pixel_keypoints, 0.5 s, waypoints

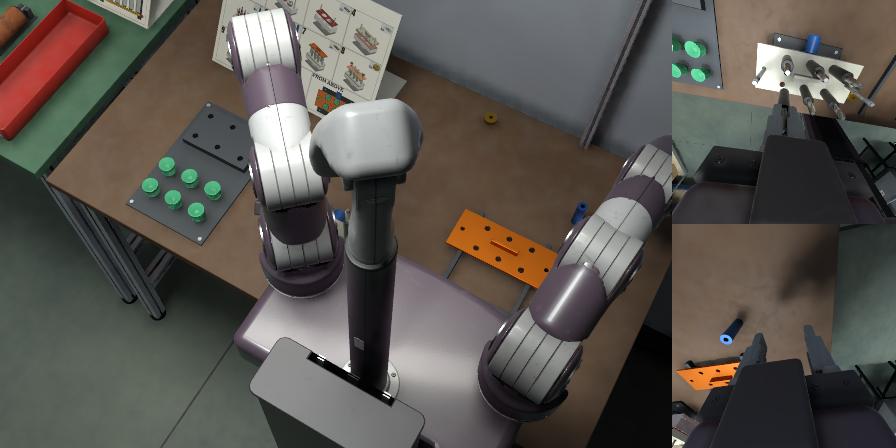R 588 -11 1643, 3 46 89, 86 44 -25, 55. L -88 -38 1546, 3 47 88, 86 44 -26, 9. Base. Camera 1573, -3 -46 -89

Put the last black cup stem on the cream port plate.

R771419518742458516768475519 L446423510456476510447470508 B500499500
